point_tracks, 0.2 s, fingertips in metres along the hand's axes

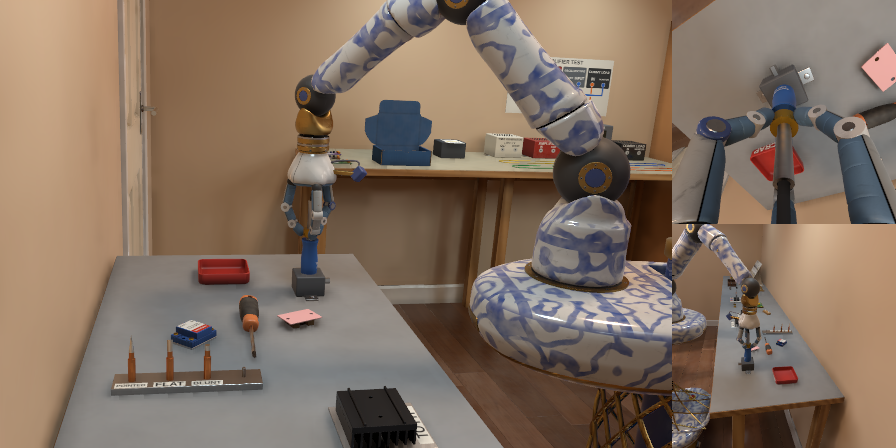R -50 10 1306, -5 97 25, -69 15 -70, 21, tips 0 -19 147, 17 9 147, -14 8 146. Base. Camera 458, 5 -97 -25
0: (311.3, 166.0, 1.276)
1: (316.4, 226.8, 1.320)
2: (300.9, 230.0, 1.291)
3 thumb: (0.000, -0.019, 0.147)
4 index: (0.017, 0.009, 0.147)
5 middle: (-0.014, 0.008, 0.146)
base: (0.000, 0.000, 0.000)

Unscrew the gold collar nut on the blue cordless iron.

0: (310.4, 166.0, 1.276)
1: (309.9, 227.0, 1.317)
2: (306.2, 230.2, 1.293)
3 thumb: (0.000, -0.004, 0.140)
4 index: (0.000, -0.002, 0.137)
5 middle: (0.001, 0.000, 0.137)
